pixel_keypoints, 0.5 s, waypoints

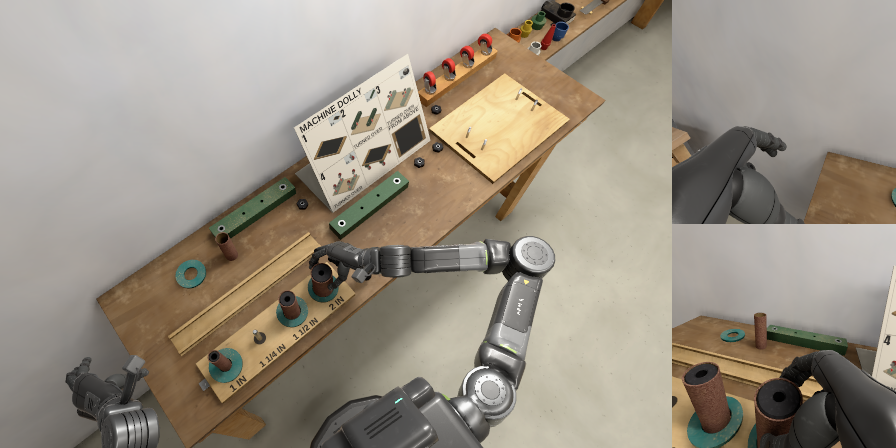R -34 131 1161, -50 62 61, -62 -74 25, 54, tips 16 10 124, 24 80 125, 6 78 125, -10 43 56, -22 42 51. L -442 290 891, -9 -5 99, 98 16 10, 96, tips 15 9 124, 24 -102 126, 6 -103 125, -10 -41 65, -21 -39 60. Base. Camera 1200, -3 -46 -89

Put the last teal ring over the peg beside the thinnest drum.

R518500448501563452481515461t499491500i500512500m500513500r500498507l500498506 L278654622327663597282627616t500500500i500500500m500500500r500500501l501500500 B500500500
